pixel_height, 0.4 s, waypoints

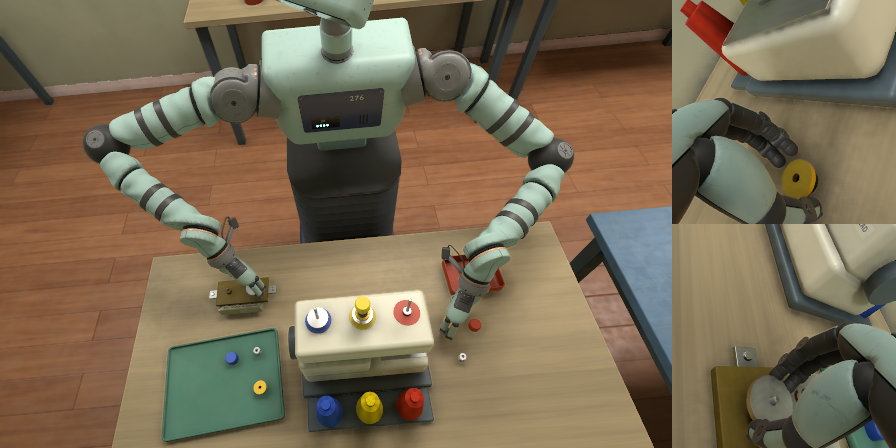R -257 873 395, 0 100 0, 76 0 -65, 32, tips 13 17 104, 20 62 105, 5 62 105. L 217 883 299, 0 100 0, 44 0 90, 36, tips 13 -15 104, 20 -64 105, 5 -64 105. Base. Camera 903, -5 83 55, 100 6 0

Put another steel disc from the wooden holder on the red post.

R251284039500500500485t501510498i499494499m500494498 L449320020500500500501t500500500i500500500m500500501 B500500500
